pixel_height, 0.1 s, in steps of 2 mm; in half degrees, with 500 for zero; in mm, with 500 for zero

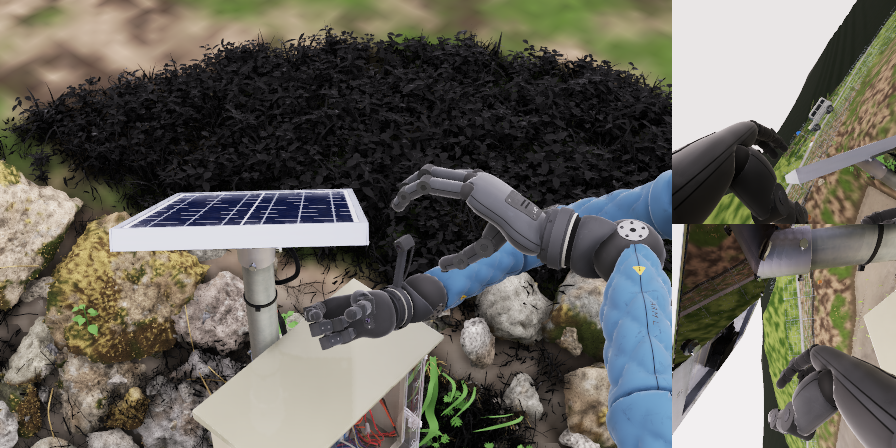R -14 902 821, -14 -64 -75, -96 27 -4, 16, tips 17 24 123, 25 68 125, 6 44 75, -13 40 67. L 100 704 779, -77 62 16, 48 73 -48, 75, tips 17 -1 123, 28 -92 125, 6 -93 125, -17 -93 121. Camera 2398, -1 67 75, 100 1 0

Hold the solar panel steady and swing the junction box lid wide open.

R315313749481503501501t500500500i500500500m500500499r500500499 L428223846499505507499t500500500i500500500m500500500r500500500
